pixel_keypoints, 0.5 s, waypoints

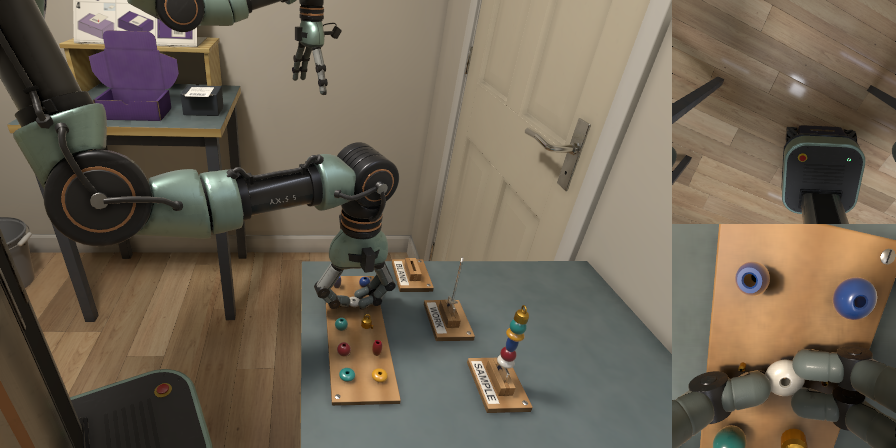R 29 131 726, -5 85 53, 95 -13 28, 11, tips 0 -16 129, 12 13 131, -12 11 130. L -66 -372 1162, -5 85 52, 46 48 -74, 126, tips 0 75 145, 12 -74 147, -12 -74 147. Base. Camera 502, 4 -85 -52

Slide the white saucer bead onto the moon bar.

R557463427542568434553565430t500502499i500498498m500499499 L475213500486297500463277500 B500500500
